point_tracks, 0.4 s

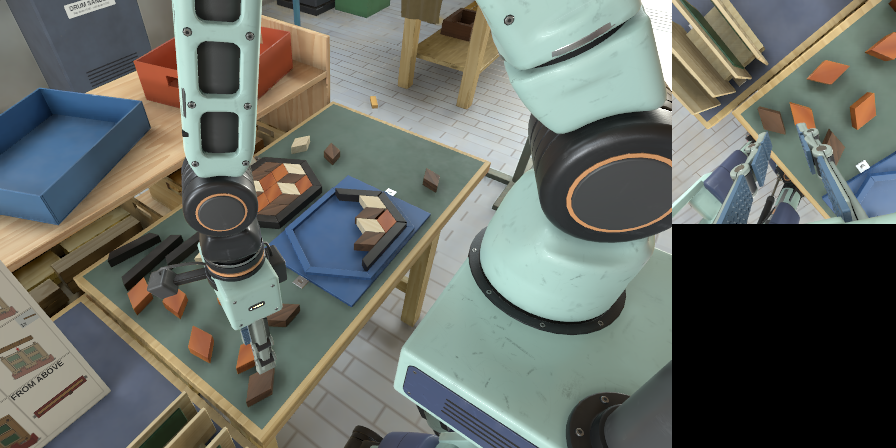R -109 167 605, 0 71 70, -51 -61 61, 39. Base. Camera 1343, 0 -70 -71
0: (243.3, 291.8, 0.520)
1: (264.8, 361.3, 0.586)
2: (247.8, 328.1, 0.623)
base: (0.000, 0.000, 0.000)

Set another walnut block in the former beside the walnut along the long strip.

0: (245.3, 324.7, 0.532)
1: (266.2, 389.2, 0.598)
2: (249.4, 354.9, 0.634)
